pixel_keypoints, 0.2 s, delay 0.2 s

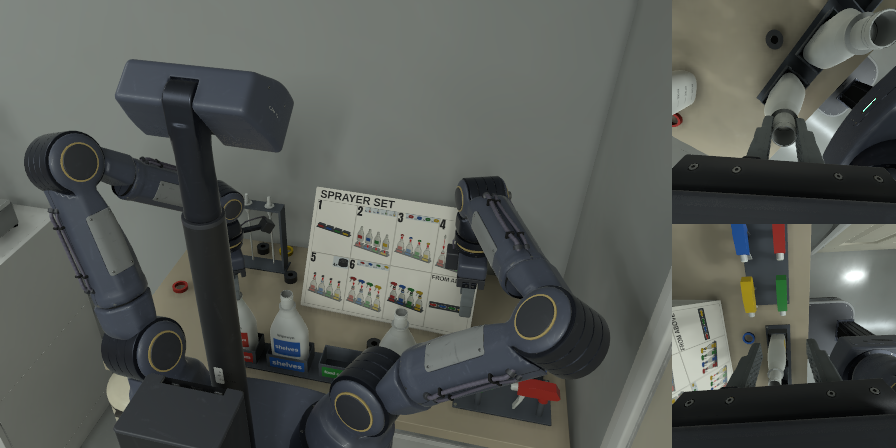R 240 140 1122, 1 82 57, -20 56 -80, 52. L -220 141 1294, 0 83 56, 33 53 -78, 25. Base. Camera 1891, -1 -82 -57

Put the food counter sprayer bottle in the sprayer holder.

R636534500 L391529500400614491394581509 B500500500
